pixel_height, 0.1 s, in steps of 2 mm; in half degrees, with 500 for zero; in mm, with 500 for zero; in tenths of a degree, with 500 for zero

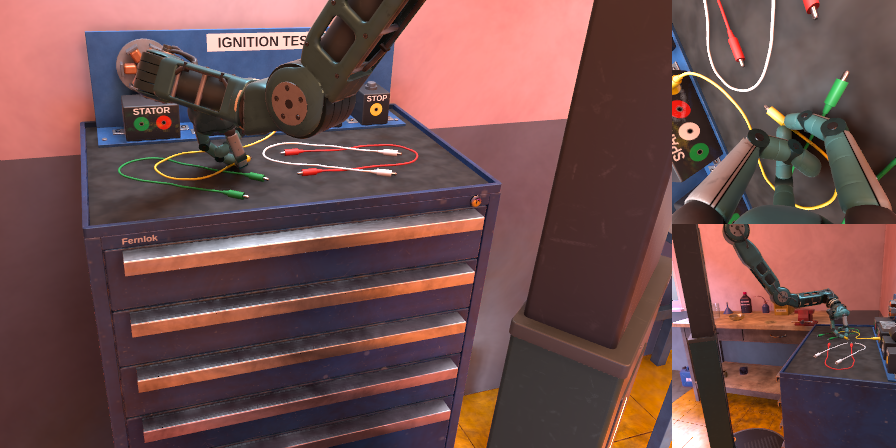R -151 441 1069, 23 90 37, -50 43 -75, 16, tips 0 29 104, 8 5 149, -8 5 150. Base. Camera 1418, 2 47 88, 100 -5 0

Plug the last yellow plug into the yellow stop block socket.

R246145497518492498485t500500500i493496496m507496496 B500500500
